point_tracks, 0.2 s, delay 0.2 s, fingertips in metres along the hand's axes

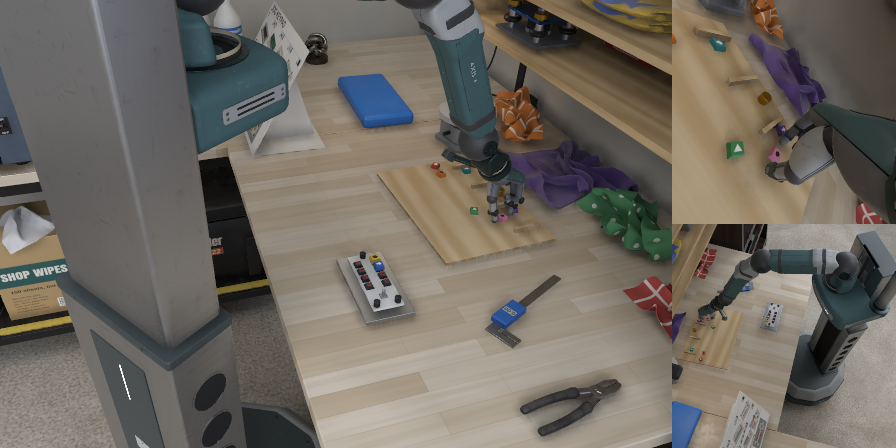R 363 -24 1285, 5 85 52, 82 -33 46, 20, tips 15 23 124, 15 71 126, 7 44 74. Base. Camera 761, 2 -81 -59
0: (507.9, 161.8, 1.223)
1: (495.8, 214.9, 1.276)
2: (508.5, 209.1, 1.294)
3 thumb: (0.015, 0.023, 0.124)
4 index: (0.015, 0.071, 0.126)
5 middle: (0.007, 0.044, 0.074)
base: (0.000, 0.000, 0.000)

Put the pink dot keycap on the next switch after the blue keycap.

0: (507.8, 162.7, 1.224)
1: (497.1, 215.0, 1.279)
2: (507.0, 210.4, 1.294)
3 thumb: (0.015, 0.028, 0.124)
4 index: (0.015, 0.063, 0.125)
5 middle: (0.007, 0.044, 0.075)
